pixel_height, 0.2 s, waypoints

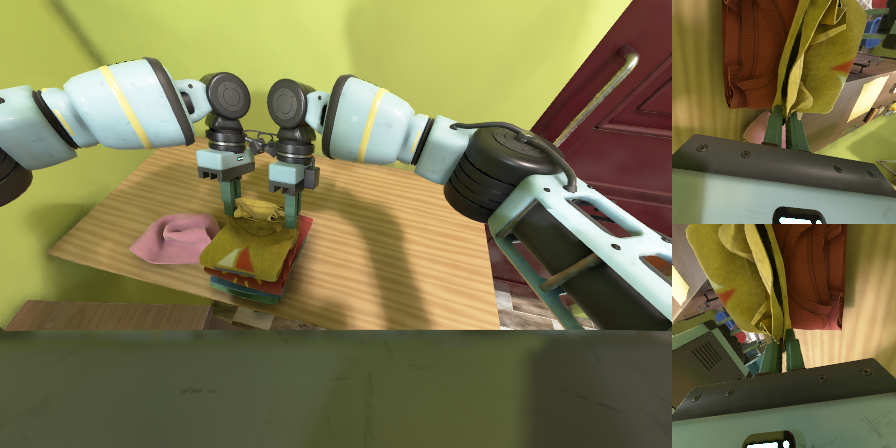R -88 375 262, -11 86 -50, 20 51 83, 7. L -219 374 294, -12 85 -51, -20 -52 -83, 7. Base. Head 0 56. Camera 486, 0 83 56, 100 0 0

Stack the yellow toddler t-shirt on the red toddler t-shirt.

R293220103496500501499 L234208103496500501499 B500500500 E500499
